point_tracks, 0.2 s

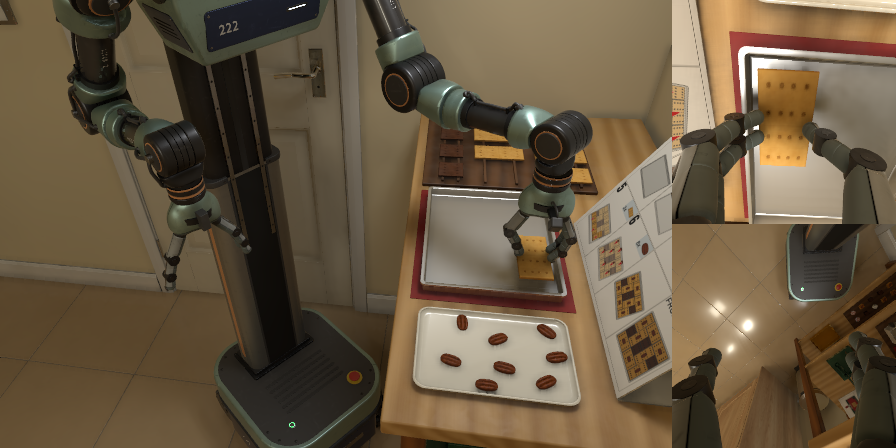R -230 68 950, 6 78 62, 77 -44 47, 126, tips 0 -75 146, 12 74 147, -12 74 147. L 367 47 976, 6 78 62, -98 -6 17, 39, tips 0 28 146, 12 -28 147, -12 -28 147. Base. Camera 728, -6 -78 -62
0: (191.2, 207.6, 0.875)
1: (169.5, 281.0, 0.916)
2: (241.4, 242.6, 0.984)
3: (0.000, -0.075, 0.146)
4: (0.012, 0.074, 0.147)
5: (-0.012, 0.074, 0.147)
10: (546.5, 195.8, 0.901)
11: (517.7, 247.7, 0.981)
12: (551.3, 249.8, 0.971)
13: (0.000, 0.028, 0.146)
14: (0.012, -0.028, 0.147)
15: (-0.012, -0.028, 0.147)
base: (0.000, 0.000, 0.000)

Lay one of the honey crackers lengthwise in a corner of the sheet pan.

0: (192.1, 207.6, 0.875)
1: (170.2, 281.0, 0.915)
2: (242.1, 242.6, 0.984)
10: (546.6, 198.1, 0.902)
11: (522.0, 250.0, 0.980)
12: (546.9, 251.7, 0.973)
13: (0.000, 0.021, 0.144)
14: (0.012, -0.023, 0.145)
15: (-0.012, -0.023, 0.145)
